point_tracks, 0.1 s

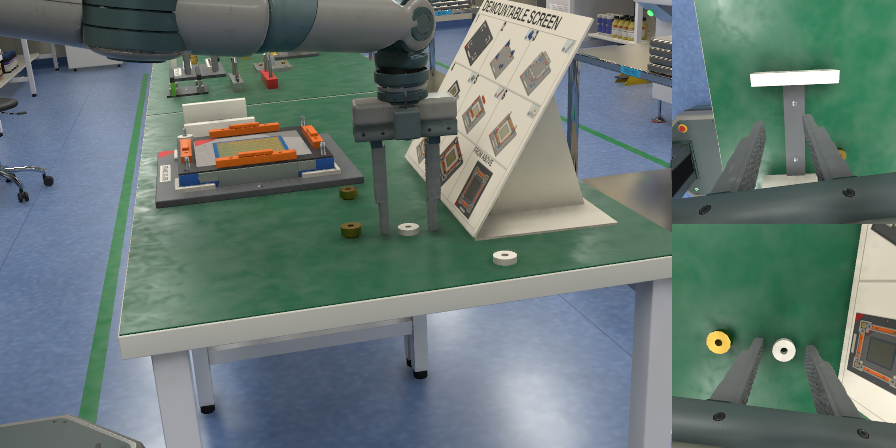R 96 -3 1108, 7 94 33, 100 -8 0, 52. L -288 -336 1790, 7 94 33, 95 -16 25, 47. Base. Camera 385, -7 -94 -33
0: (403.3, 132.5, 1.068)
1: (380.3, 223.1, 1.108)
2: (434.4, 218.9, 1.108)
10: (193.1, 8.6, 1.751)
11: (215.7, 64.4, 1.798)
12: (184.6, 67.9, 1.782)
base: (0.000, 0.000, 0.000)

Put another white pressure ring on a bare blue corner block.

0: (403.0, 132.4, 1.068)
1: (395.0, 221.8, 1.108)
2: (419.0, 220.0, 1.108)
10: (193.2, 8.6, 1.751)
11: (215.7, 64.4, 1.799)
12: (184.6, 67.9, 1.782)
